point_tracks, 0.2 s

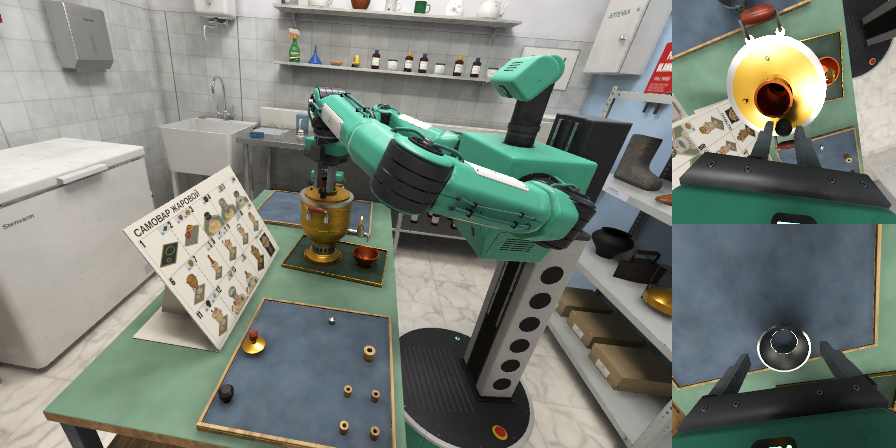R -39 -80 1176, -7 89 44, 97 16 -16, 102. L -33 -104 846, -8 89 45, 80 32 -51, 31. Base. Camera 541, 8 -89 -44
0: (326.7, 170.6, 1.123)
1: (309.1, 199.2, 1.185)
2: (340.6, 204.0, 1.166)
10: (325.6, 139.6, 0.792)
11: (330.3, 186.9, 0.833)
12: (315.7, 182.0, 0.859)
base: (0.000, 0.000, 0.000)

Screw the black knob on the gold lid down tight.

0: (326.8, 170.6, 1.123)
1: (309.1, 199.2, 1.185)
2: (340.6, 204.0, 1.166)
10: (325.8, 135.9, 0.788)
11: (332.2, 182.4, 0.839)
12: (313.7, 180.0, 0.845)
